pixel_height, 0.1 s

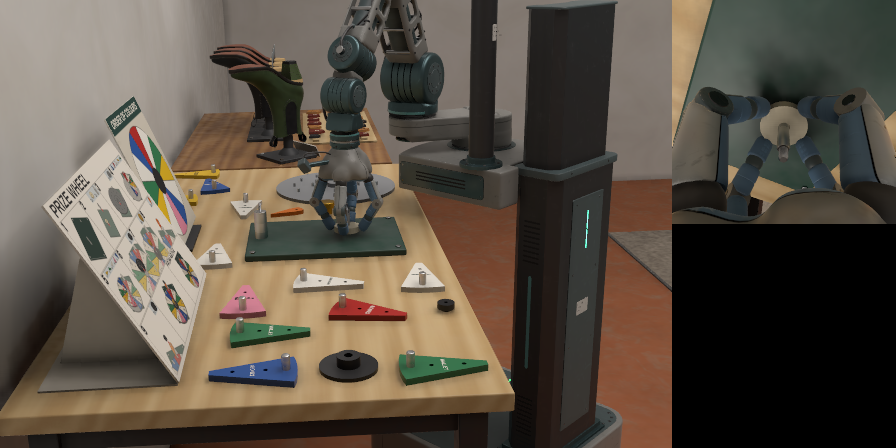R 7 513 1638, 0 100 0, 21 0 98, 47, tips 0 -33 156, 33 0 157, 0 33 157, -33 0 157. Base. Camera 552, -1 30 95, 100 3 0

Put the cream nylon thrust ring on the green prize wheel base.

R346224033500500500485t500507497i489500496m501488496r511500497 B500500500
